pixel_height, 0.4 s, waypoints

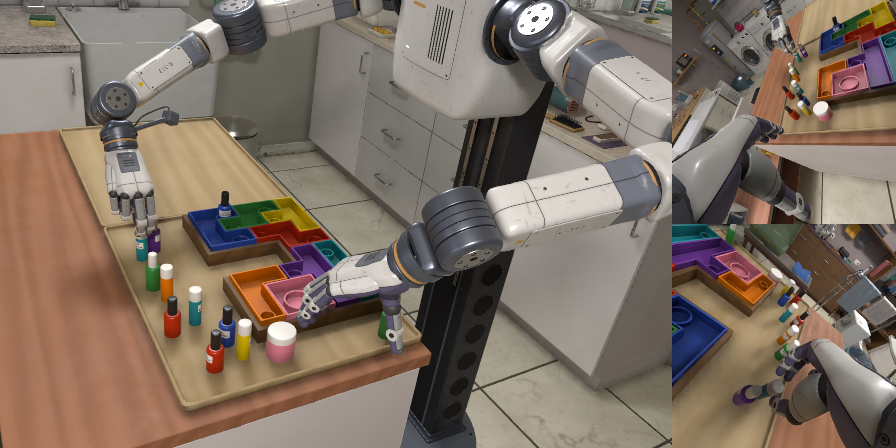R -293 629 1033, 0 100 0, 49 0 -87, 28, tips 15 26 124, 24 68 126, 6 68 126, -10 40 66, -22 39 60. L 87 517 646, 0 100 0, 89 0 -47, 96, tips 15 12 123, 21 -106 124, 4 -106 125, -13 -107 122, -28 -104 102. Base. Camera 715, 6 49 87, 99 -12 0

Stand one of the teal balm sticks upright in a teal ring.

R140228073500500500499t500500500i500500500m500500500r500500499l500500500 L354326198 B500500500
